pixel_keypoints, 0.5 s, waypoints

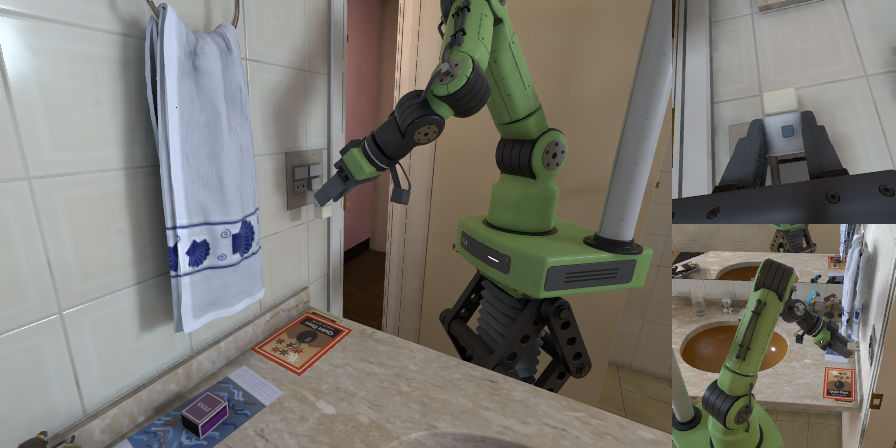R -13 -56 677, -64 49 58, -55 23 -80, 35. Camera 1276, 1 -96 -28

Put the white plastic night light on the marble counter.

R583549376532590371526597410
